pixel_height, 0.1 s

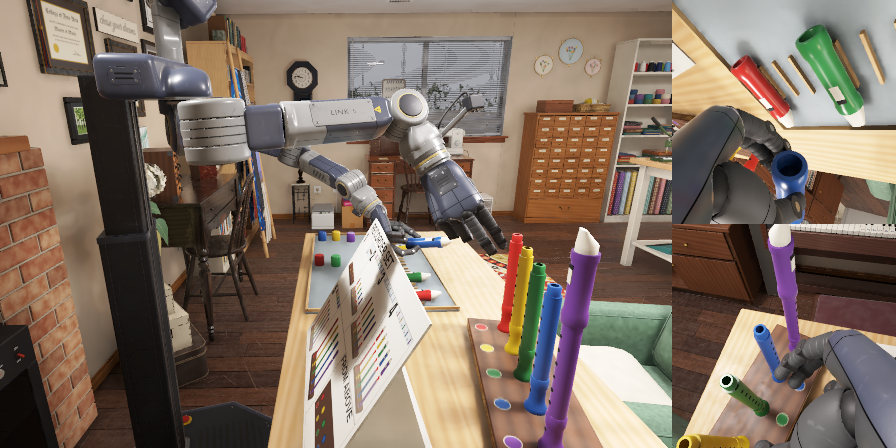R 248 206 635, 60 76 25, 2 30 -95, 56, tips 15 11 124, 24 82 126, 6 82 125, -10 40 66, -21 39 59. L 210 362 1037, 97 24 -10, 25 -73 64, 20, tips 16 -32 123, 24 -67 124, 6 -66 125, -10 -43 56, -22 -42 51. Base. Camera 496, 0 29 96, 100 1 0

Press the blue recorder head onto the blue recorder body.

R475231273512500514500t500500500i501501500r500500500l500500500 L419244137509506494485t501473489i499510498m499516493r500500499l501501500 B500500500
